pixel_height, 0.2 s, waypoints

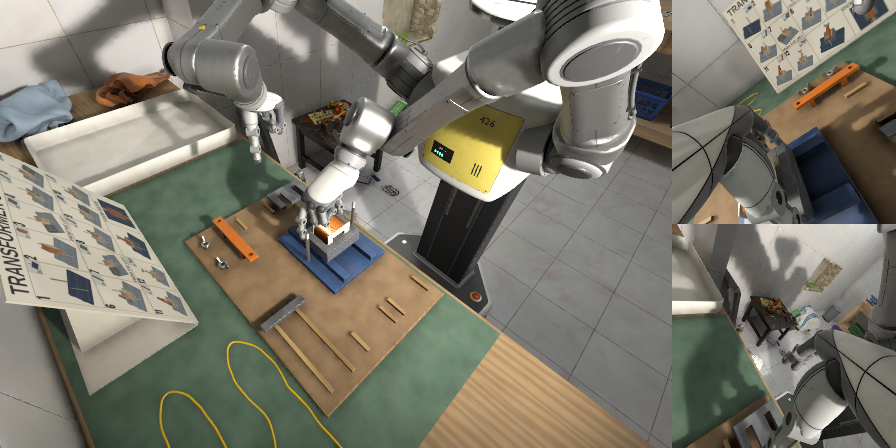R -148 422 635, -1 100 0, 26 0 96, 103, tips 9 -9 133, 26 111 135, 7 111 135, -11 44 71. L -20 525 486, -1 100 -1, 68 2 73, 64, tips 10 5 134, 17 -102 135, 7 -48 68, -11 -47 60. Base. Camera 602, 2 74 68, 100 -3 0

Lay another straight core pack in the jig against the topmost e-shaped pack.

R265141180500500500501t500499500i500500500m501499500r500500499 L319221076500501499499t500501500m500501501r500500500 B499501500
